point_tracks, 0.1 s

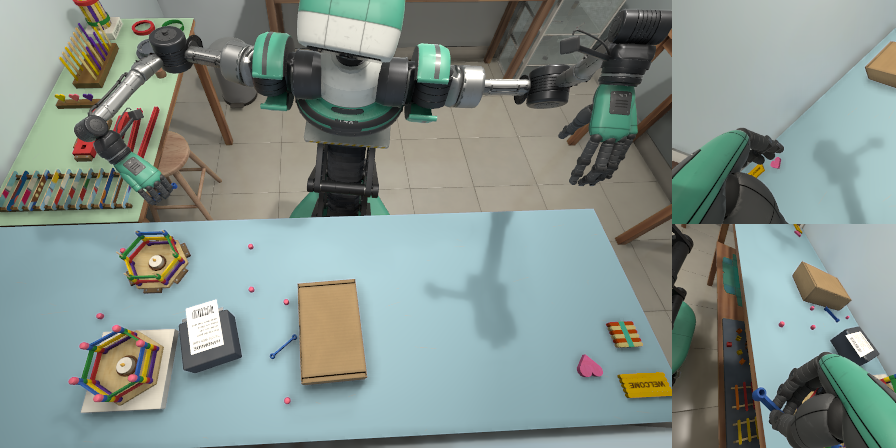R -488 -94 949, -3 44 90, 82 52 -23, 0, tips 18 42 123, 22 57 123, 5 54 123, -12 52 120, -28 65 109. L 465 -135 666, -2 49 87, 10 -87 49, 96, tips 15 12 123, 21 -106 124, 4 -106 125, -13 -107 122, -28 -104 102. Base. Camera 912, 1 -48 -88
0: (141.2, 163.9, 0.841)
1: (159.6, 187.8, 0.951)
2: (164.6, 191.3, 0.946)
3: (0.018, 0.042, 0.123)
4: (0.022, 0.057, 0.123)
5: (0.005, 0.054, 0.123)
6: (-0.012, 0.052, 0.120)
7: (-0.028, 0.065, 0.109)
10: (614.9, 106.6, 0.562)
11: (563.1, 133.2, 0.695)
12: (577.3, 178.0, 0.638)
13: (0.015, 0.012, 0.123)
14: (0.021, -0.106, 0.124)
15: (0.004, -0.106, 0.125)
16: (-0.013, -0.107, 0.122)
17: (-0.028, -0.104, 0.102)
base: (0.000, 0.000, 0.000)

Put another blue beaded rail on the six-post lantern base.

0: (141.3, 164.2, 0.841)
1: (159.7, 188.0, 0.951)
2: (164.7, 191.5, 0.946)
3: (0.019, 0.060, 0.116)
4: (0.020, 0.047, 0.119)
5: (0.005, 0.046, 0.119)
10: (615.2, 107.4, 0.562)
11: (563.4, 133.7, 0.695)
12: (577.6, 178.7, 0.638)
base: (0.019, -0.031, 0.110)
